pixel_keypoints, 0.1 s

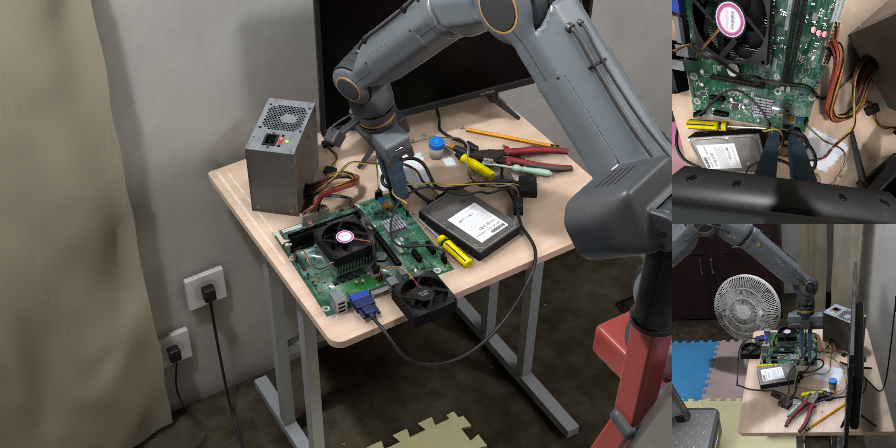R 109 -61 1961, 24 65 72, -46 -58 68, 15. Camera 1312, -4 -74 -67

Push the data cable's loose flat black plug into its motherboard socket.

R534387498561454502556445497
